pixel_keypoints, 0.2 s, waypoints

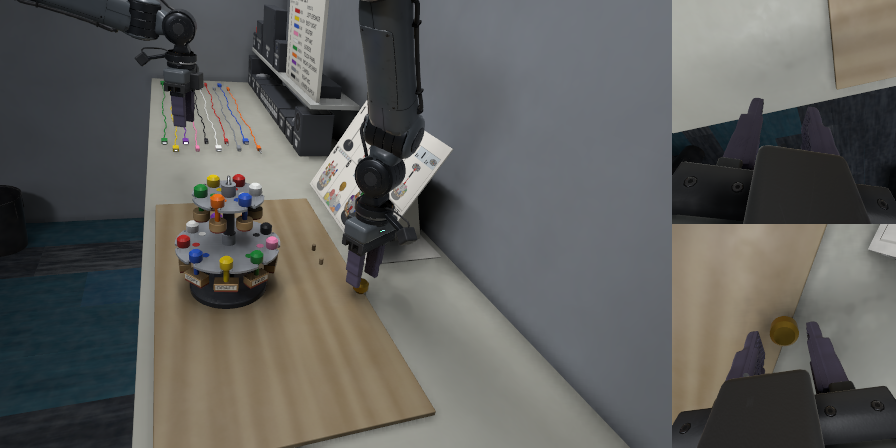R 51 96 860, -11 87 47, 69 -28 67, 44. L -371 -257 1102, -12 87 48, -11 47 -88, 40. Base. Camera 537, 11 -87 -48

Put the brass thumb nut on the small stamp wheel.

R533504510521587526528581494 L346266500 B500500500
